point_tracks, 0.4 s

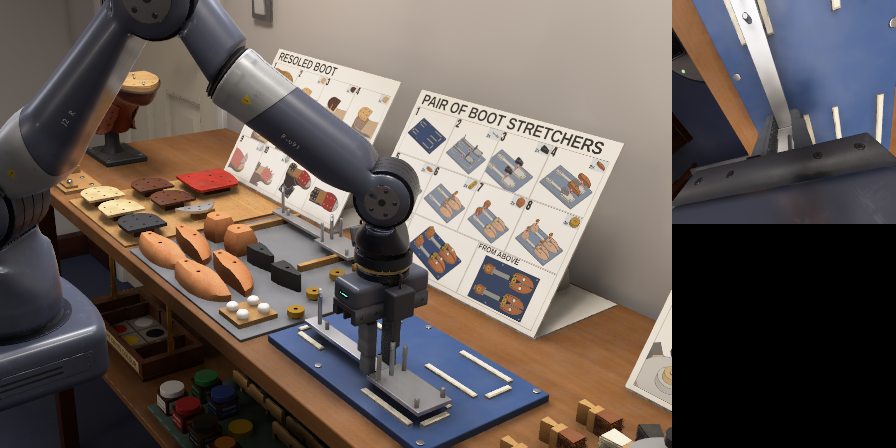R 52 171 1065, -3 93 36, 82 -18 54, 21. Base. Camera 577, 2 -93 -36
0: (381.5, 272.4, 1.021)
1: (363.6, 364.2, 1.054)
2: (389.9, 355.2, 1.076)
base: (0.000, 0.000, 0.000)

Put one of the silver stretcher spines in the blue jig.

0: (381.0, 271.2, 1.023)
1: (370.3, 360.6, 1.061)
2: (383.0, 356.3, 1.072)
